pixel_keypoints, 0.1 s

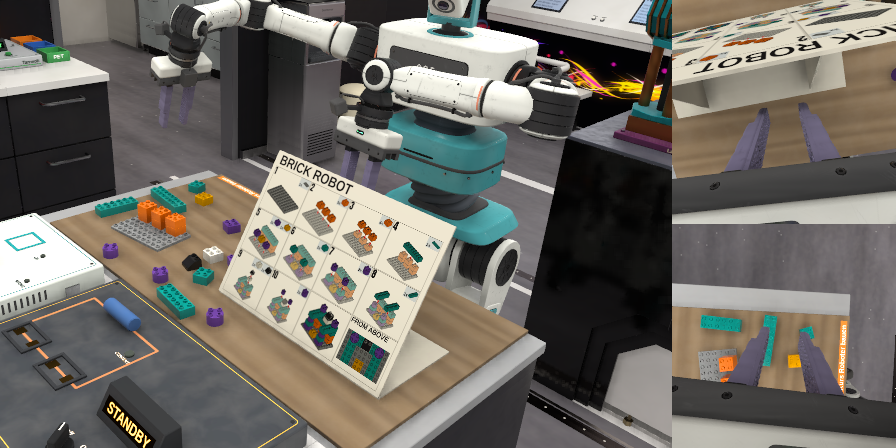R -386 -248 1650, -28 71 65, 77 -24 60, 41. L 28 -29 1333, -22 93 30, -67 -37 64, 41. Base. Camera 748, 6 -89 -44

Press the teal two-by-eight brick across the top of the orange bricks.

R344279500326346500349340500 L528387500503468500524485500 B500500553
